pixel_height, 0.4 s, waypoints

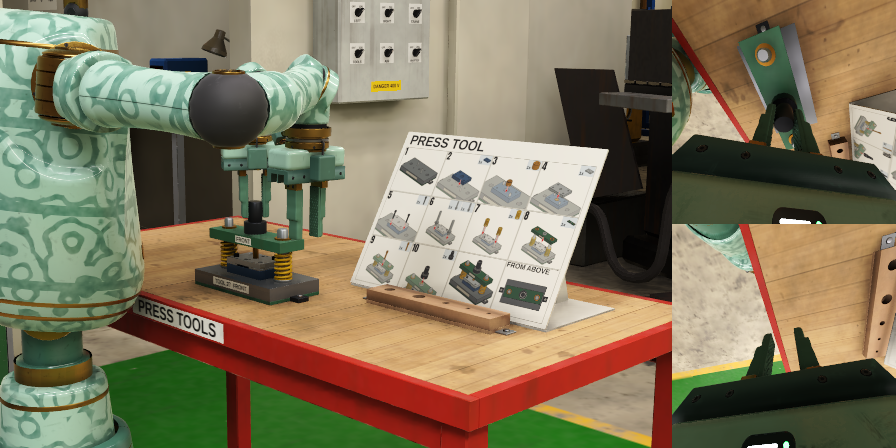R -44 281 1503, -2 100 0, 73 2 68, 29. L -141 299 1784, 0 100 1, 98 0 20, 24. Base. Camera 439, 0 18 98, 100 0 0

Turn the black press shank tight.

R305229158 L255210140499573501476 B500500500
